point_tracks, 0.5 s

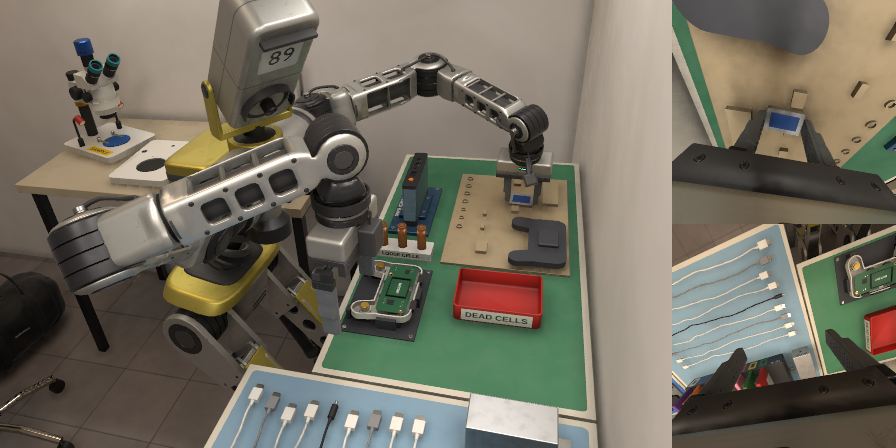R 18 90 760, 9 83 54, 39 -53 75, 110. L 419 -62 1331, 17 66 73, -93 -13 33, 50. Base. Camera 738, -9 -83 -54
0: (341.4, 214.1, 0.695)
1: (329.2, 326.1, 0.712)
2: (366.9, 263.1, 0.809)
10: (524.2, 155.5, 1.244)
11: (504.8, 193.5, 1.343)
12: (537.0, 197.1, 1.319)
base: (0.000, 0.000, 0.000)

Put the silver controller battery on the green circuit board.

0: (341.3, 214.2, 0.695)
1: (329.1, 326.3, 0.711)
2: (366.8, 263.2, 0.809)
10: (524.3, 151.3, 1.238)
11: (506.0, 189.9, 1.337)
12: (536.4, 193.2, 1.314)
